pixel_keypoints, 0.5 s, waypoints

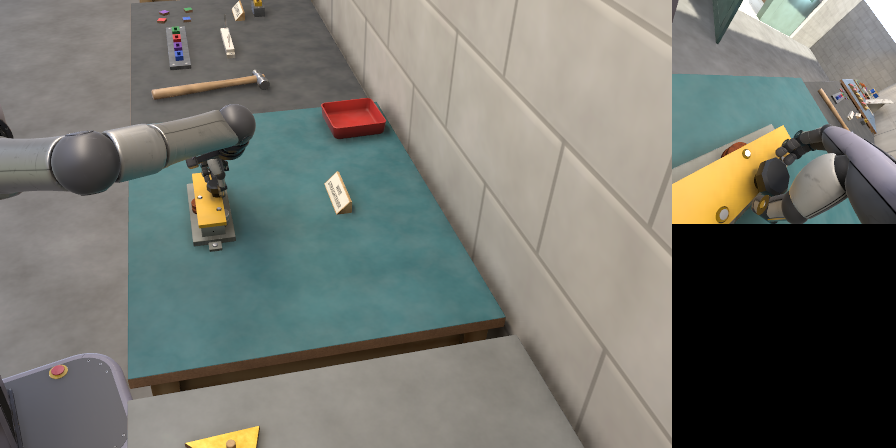R -234 -78 1361, -2 79 61, -49 -54 69, 46, tips 12 10 104, 20 69 106, 5 69 105, -8 34 56. Base. Camera 830, 1 -80 -60

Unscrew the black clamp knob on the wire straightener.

R374359500387449504373429496t500502500i500490499m501491500r500500499 B500500500
